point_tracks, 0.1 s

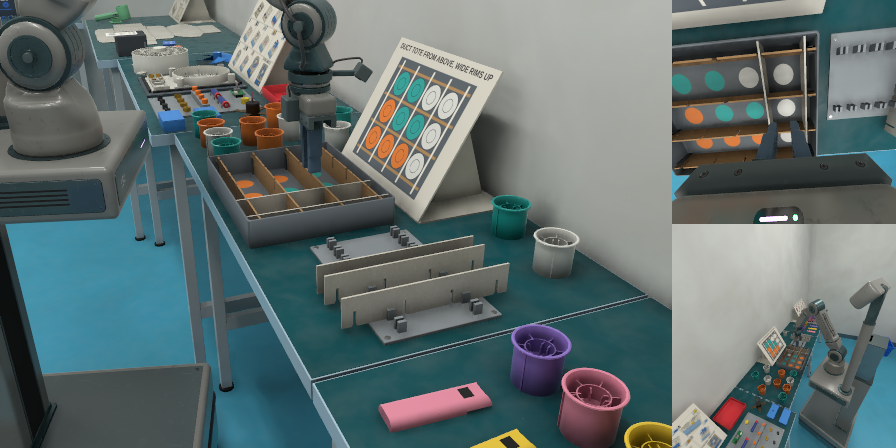R -40 -101 1077, 0 91 42, 36 39 -84, 18. Base. Camera 1236, -1 -90 -43
0: (309.3, 89.6, 1.026)
1: (306.8, 158.1, 1.093)
2: (314.4, 165.3, 1.061)
base: (0.000, 0.000, 0.000)

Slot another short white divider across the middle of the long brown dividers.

0: (322.7, 94.1, 0.980)
1: (319.2, 165.3, 1.047)
2: (327.6, 173.1, 1.015)
base: (0.000, 0.000, -0.001)
